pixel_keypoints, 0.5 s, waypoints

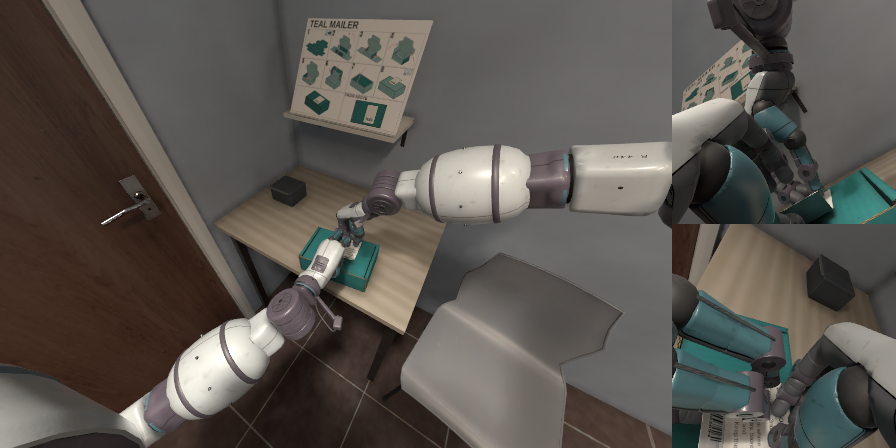R 55 52 738, 11 75 65, -63 -45 63, 8, tips 22 44 153, 30 73 155, 6 72 154. L 19 84 682, 31 -3 95, -25 96 12, 33, tips 22 -31 153, 30 -84 154, 6 -85 154. Base. Head 18 44. Camera 1426, 0 -72 -69

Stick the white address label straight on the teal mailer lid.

R513481508520528502512520511t500499500i500509502m500500500 L492549504503549502507529504t500499500i500501500m500500500 B500500500
